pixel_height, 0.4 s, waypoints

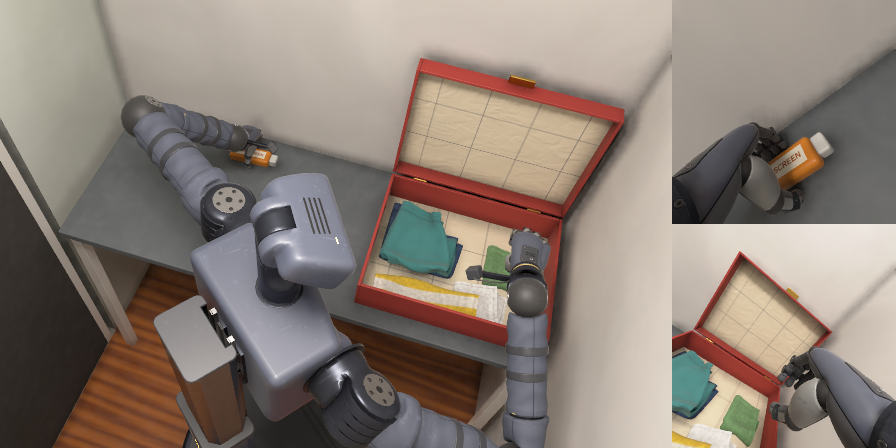R 458 1141 692, 13 90 41, 27 -43 86, 31, tips 15 24 124, 21 69 125, 4 70 126, -13 71 122, -27 72 109. L -148 1463 1196, -3 100 3, -23 2 -97, 64, tips 15 -9 124, 21 -88 125, 4 -87 125, -12 -88 122, -27 -89 109. Base. Camera 1484, 6 83 55, 100 -7 0

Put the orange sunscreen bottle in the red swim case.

R511252343500500500501t500500500i500500500m500500500r500500500l500500500 L251154021500500500485t499492500i500508500m500508500r500508500l500510500 B500500500
